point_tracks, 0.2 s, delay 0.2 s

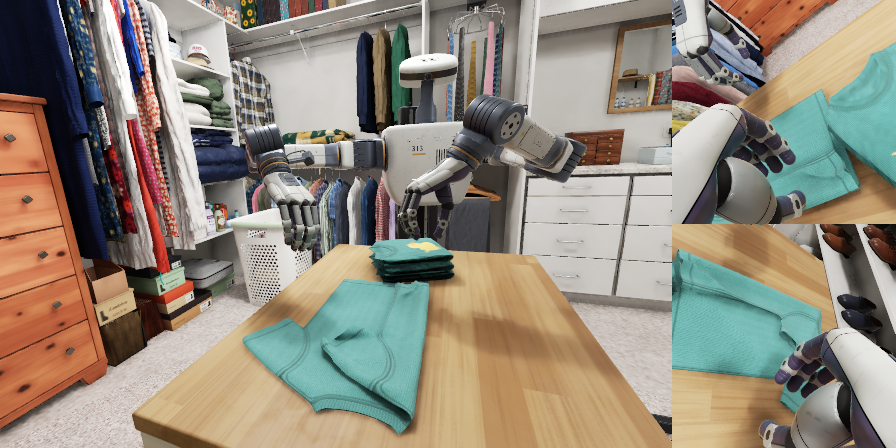R -74 34 600, -2 99 16, 66 13 -74, 36, tips 15 21 124, 21 72 125, 4 72 125, -13 73 122, -28 74 109. L 174 14 575, 4 99 16, 98 -1 -19, 25, tips 15 -27 124, 21 -67 126, 4 -67 126, -12 -68 122, -28 -70 109. Base. Camera 282, -5 -97 -22
0: (297.7, 179.3, 0.581)
1: (290.0, 237.9, 0.621)
2: (306.0, 242.7, 0.579)
3: (0.015, 0.021, 0.124)
4: (0.021, 0.072, 0.125)
5: (0.004, 0.072, 0.125)
6: (-0.013, 0.073, 0.122)
7: (-0.028, 0.074, 0.109)
10: (426.3, 166.5, 0.556)
11: (438.4, 230.3, 0.571)
12: (413.8, 230.5, 0.579)
13: (0.015, -0.027, 0.124)
14: (0.021, -0.067, 0.126)
15: (0.004, -0.067, 0.126)
16: (-0.012, -0.068, 0.122)
17: (-0.028, -0.070, 0.109)
base: (0.000, 0.000, 0.000)

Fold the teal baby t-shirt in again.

0: (289.8, 185.7, 0.546)
1: (282.1, 247.4, 0.585)
2: (298.6, 253.3, 0.543)
7: (-0.028, 0.075, 0.109)
10: (400.9, 170.0, 0.576)
11: (413.1, 231.7, 0.590)
12: (389.6, 231.7, 0.599)
